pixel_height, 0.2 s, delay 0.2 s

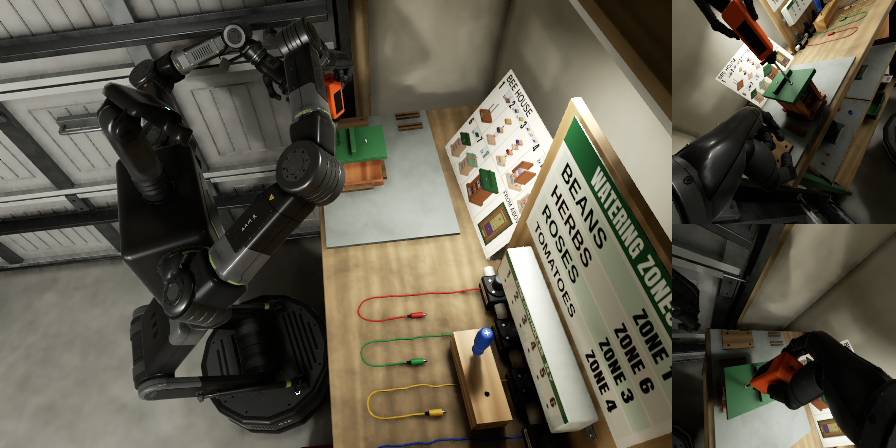R -73 682 893, 0 100 0, 58 0 81, 36, tips 19 19 124, 23 71 125, 6 69 125, -10 43 56, -22 42 51. L -231 829 1048, 11 99 -6, -87 12 48, 10, tips 18 -29 106, 18 -64 108, 6 -43 74, -10 -40 66, -21 -39 59. Base. Camera 1015, -8 81 58, 100 9 0

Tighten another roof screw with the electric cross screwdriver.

R331085344500500500485t498533489i499483495m500487495r500499501l501499501 L284100186500500500501t500501500i500501500m500500499r500500500l500500500
